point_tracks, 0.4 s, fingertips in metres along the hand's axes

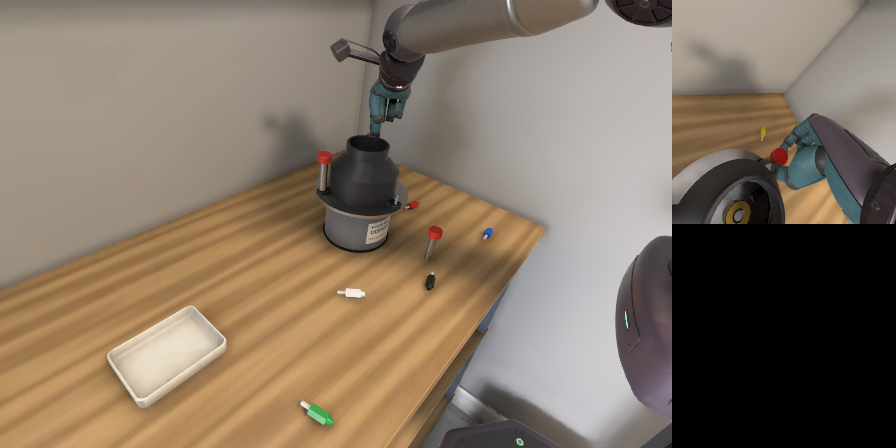R 79 -185 761, -10 81 58, 3 -58 82, 11, tips 17 29 124, 15 65 125, 7 45 63, -10 43 56, -22 41 51. Base. Camera 483, 8 -81 -58
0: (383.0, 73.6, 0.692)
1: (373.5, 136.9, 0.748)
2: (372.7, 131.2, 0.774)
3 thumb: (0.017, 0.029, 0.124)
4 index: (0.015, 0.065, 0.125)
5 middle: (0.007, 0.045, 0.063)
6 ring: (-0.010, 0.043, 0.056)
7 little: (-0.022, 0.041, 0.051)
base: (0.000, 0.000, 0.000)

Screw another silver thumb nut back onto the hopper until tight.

0: (381.2, 73.3, 0.690)
1: (368.2, 134.4, 0.756)
2: (376.0, 133.0, 0.765)
3 thumb: (0.018, 0.046, 0.119)
4 index: (0.018, 0.048, 0.120)
6 ring: (-0.010, 0.044, 0.056)
7 little: (-0.021, 0.041, 0.051)
